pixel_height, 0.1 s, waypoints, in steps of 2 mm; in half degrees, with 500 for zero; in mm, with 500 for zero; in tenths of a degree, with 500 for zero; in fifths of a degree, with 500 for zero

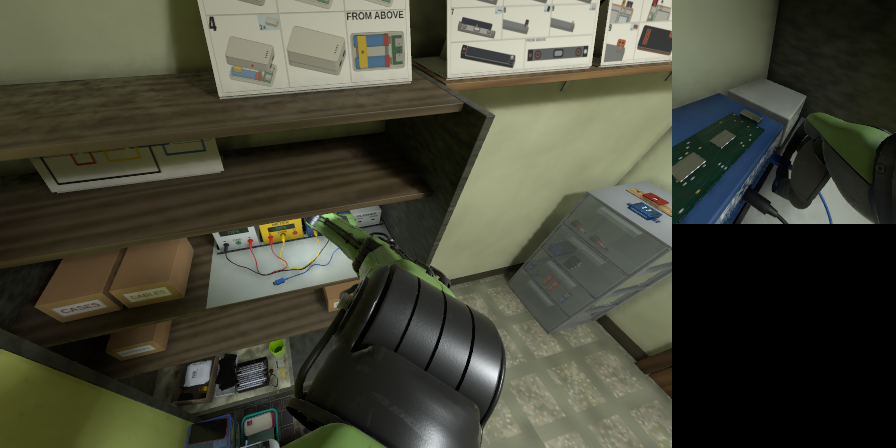R 22 710 672, -9 95 31, 93 -3 38, 2, tips 19 34 106, 18 57 109, 6 45 62, -11 43 56. Base. Head -63 45. Camera 1689, 0 71 71, 100 0 0

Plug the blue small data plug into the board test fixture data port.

R341230489500500500498t500499500m500500501r500499500 B500500500 E500500
